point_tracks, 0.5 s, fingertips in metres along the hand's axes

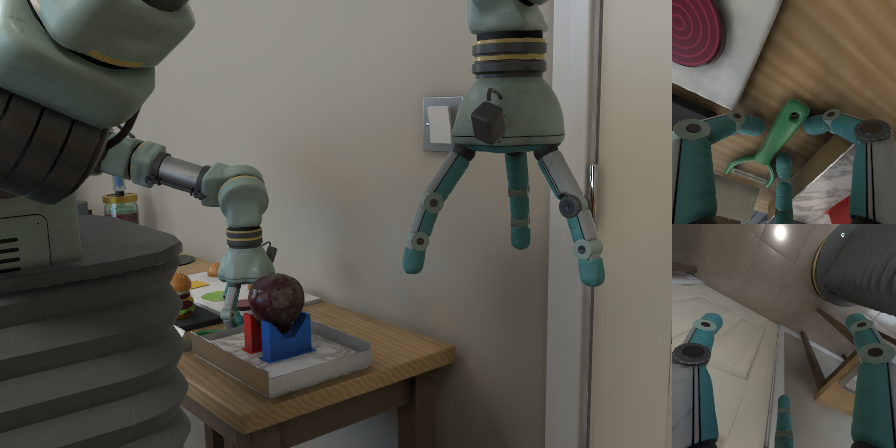R 147 25 618, 3 98 17, -61 -12 78, 142, tips 0 -82 147, 71 41 147, -71 41 147. L -148 182 1224, 3 99 17, 99 -5 12, 47, tips 0 32 133, 27 -16 132, -27 -16 132. Base. Camera 386, -3 -98 -17
0: (507.5, 111.3, 0.597)
1: (589.1, 268.0, 0.554)
2: (437.8, 239.3, 0.681)
3 thumb: (0.000, -0.082, 0.147)
4 index: (0.071, 0.041, 0.147)
5 middle: (-0.071, 0.041, 0.147)
10: (244.9, 261.2, 1.203)
11: (268.1, 328.5, 1.228)
12: (228.7, 331.1, 1.220)
13 thumb: (0.000, 0.032, 0.133)
14 index: (0.027, -0.016, 0.132)
15 middle: (-0.027, -0.016, 0.132)
base: (0.000, 0.000, 0.000)

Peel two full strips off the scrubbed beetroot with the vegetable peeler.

0: (507.2, 111.2, 0.597)
1: (588.9, 267.9, 0.554)
2: (437.6, 239.3, 0.681)
10: (244.7, 262.6, 1.203)
11: (261.3, 330.3, 1.226)
12: (235.4, 332.1, 1.221)
13 thumb: (0.000, 0.020, 0.133)
14 index: (0.017, -0.010, 0.132)
15 middle: (-0.017, -0.010, 0.132)
